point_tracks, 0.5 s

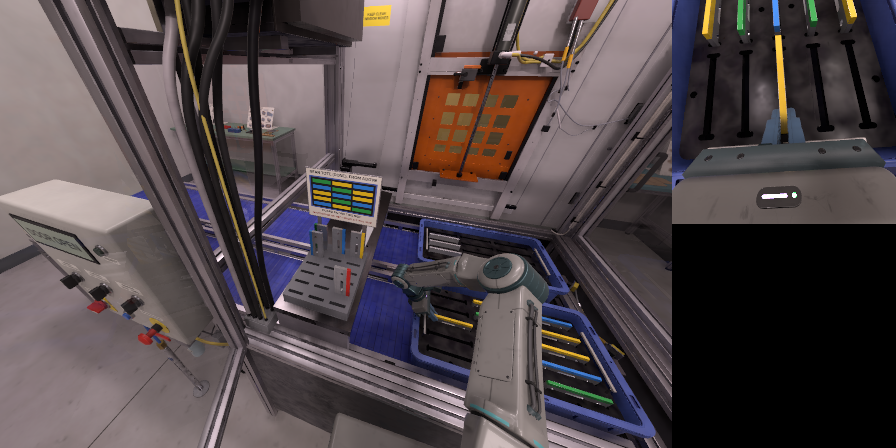R 375 352 858, 61 75 27, -33 55 -77, 9. Base. Head 16 35. Camera 1616, 0 -81 -58
0: (417.1, 294.3, 0.826)
1: (432.9, 311.7, 0.869)
2: (433.0, 318.3, 0.847)
base: (0.000, 0.000, 0.000)
head: (0.280, 0.619)

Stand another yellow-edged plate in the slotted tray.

0: (417.3, 294.0, 0.825)
1: (433.0, 309.6, 0.876)
2: (433.1, 320.2, 0.840)
head: (0.279, 0.619)
